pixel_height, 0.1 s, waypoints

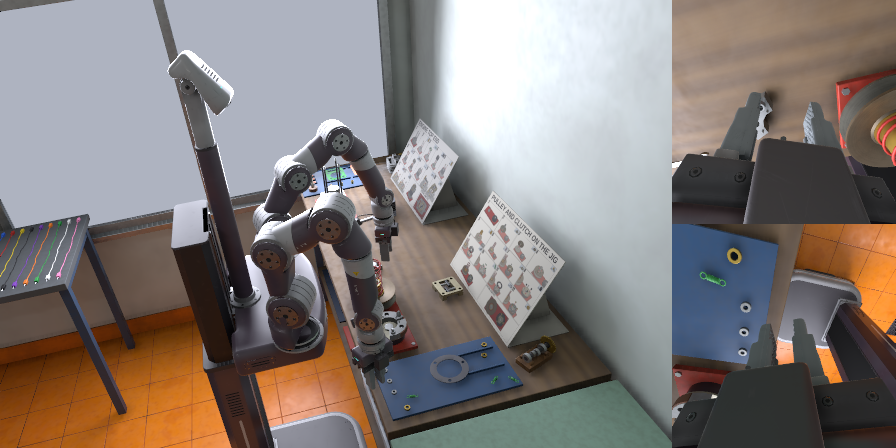R -24 1102 996, -1 100 0, -82 -1 -58, 21. L 48 1098 1547, 1 100 -1, -22 -1 -98, 46. Base. Camera 1188, -6 53 85, 99 11 0

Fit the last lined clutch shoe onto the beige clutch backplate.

R374379086500500499500 L372248083502502500500 B500499500
